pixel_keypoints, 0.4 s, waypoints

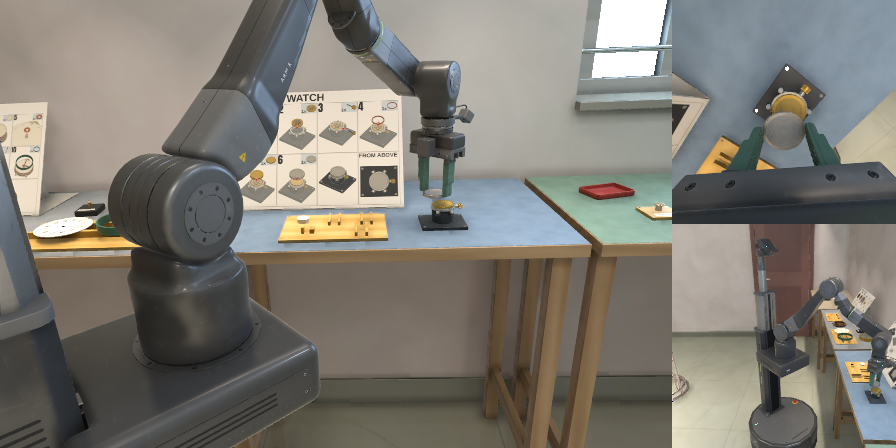R 214 -78 1063, 4 93 36, 64 25 -72, 52. Base. Camera 403, -4 -93 -36

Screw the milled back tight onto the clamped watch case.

R607370508594447506618456510 B500500500
